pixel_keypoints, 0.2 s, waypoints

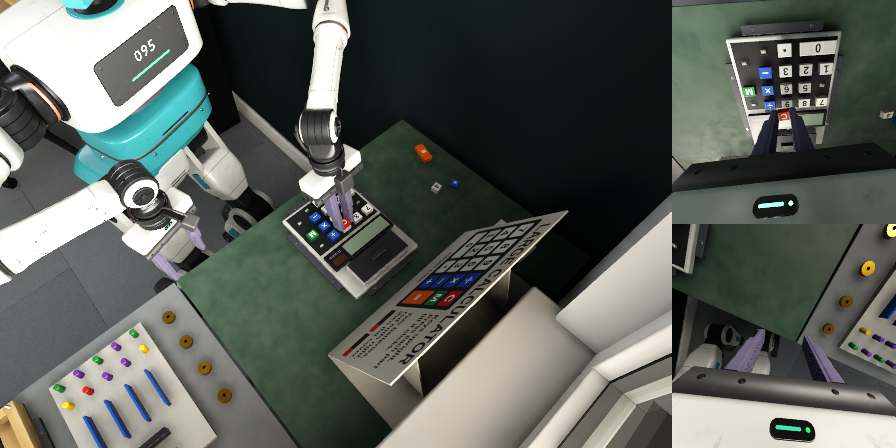R -311 72 927, 4 52 85, -52 74 -43, 70. L 16 -9 983, 18 62 76, 69 -63 36, 21. Base. Camera 905, -3 -52 -85

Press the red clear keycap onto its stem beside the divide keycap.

R329506500 L479454489493507485486514493 B500500500
